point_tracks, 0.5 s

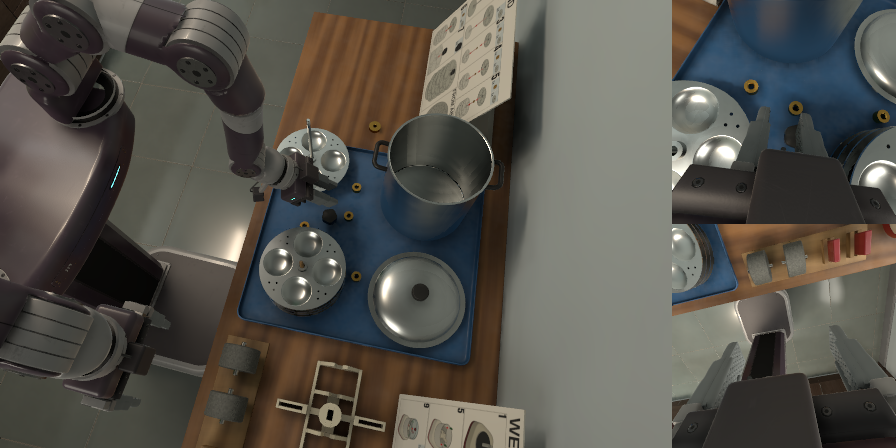R -263 186 606, 0 39 92, -24 89 -38, 94. L -14 -67 985, 68 26 68, 3 92 -38, 31. Base. Camera 971, 0 -39 -92
0: (98.6, 347.8, 0.496)
1: (158.2, 318.3, 0.628)
2: (124.3, 402.8, 0.585)
10: (287.8, 174.5, 0.903)
11: (328.9, 203.1, 0.975)
12: (328.4, 182.5, 0.995)
base: (0.000, 0.000, 0.000)

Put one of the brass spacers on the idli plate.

0: (98.6, 347.7, 0.496)
1: (158.2, 318.3, 0.628)
2: (124.3, 402.8, 0.585)
10: (296.0, 181.4, 0.895)
11: (336.1, 211.8, 0.966)
12: (336.8, 190.9, 0.985)
